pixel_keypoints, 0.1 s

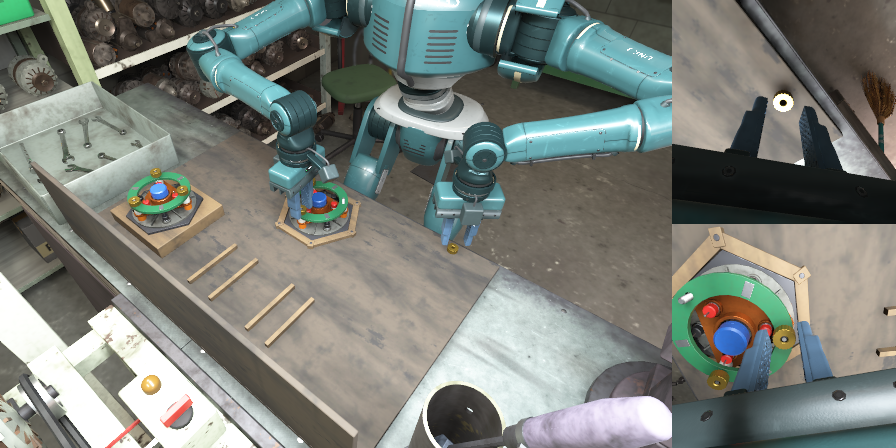R -68 -33 839, 0 70 71, -55 60 -58, 27. L 231 26 813, 0 71 71, 100 2 -2, 33. Base. Camera 650, 0 -70 -71

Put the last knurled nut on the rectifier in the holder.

R460395495473458498456482492 L630459516 B500500500
